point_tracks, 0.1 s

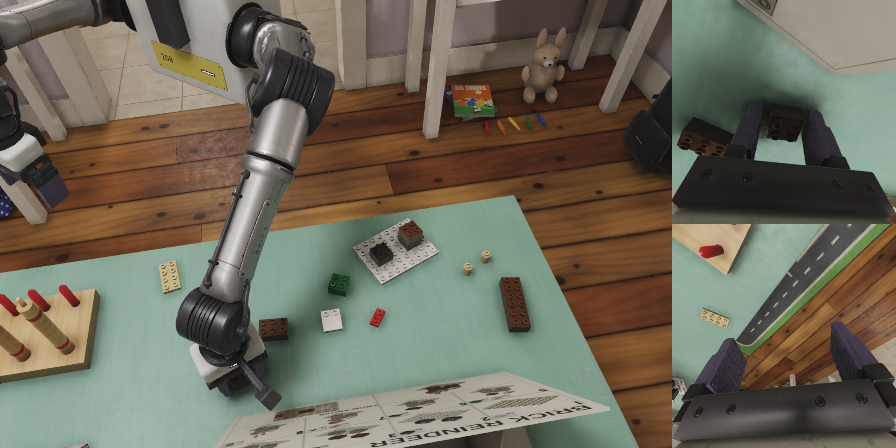R -492 -65 864, 5 62 78, -85 -38 36, 94. L -152 235 830, 5 63 78, -85 43 -29, 46. Base. Camera 805, -5 -62 -78
0: (-6.4, 127.1, 0.770)
1: (57.4, 195.9, 0.844)
2: (12.0, 171.2, 0.884)
10: (221.6, 337.6, 0.737)
11: (218.7, 383.6, 0.820)
12: (257.0, 361.8, 0.840)
base: (0.000, 0.000, 0.000)

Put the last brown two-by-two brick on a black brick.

0: (-6.5, 127.0, 0.770)
1: (57.3, 195.8, 0.843)
2: (11.9, 171.1, 0.884)
10: (221.5, 337.8, 0.737)
11: (230.2, 377.1, 0.826)
12: (245.5, 368.4, 0.834)
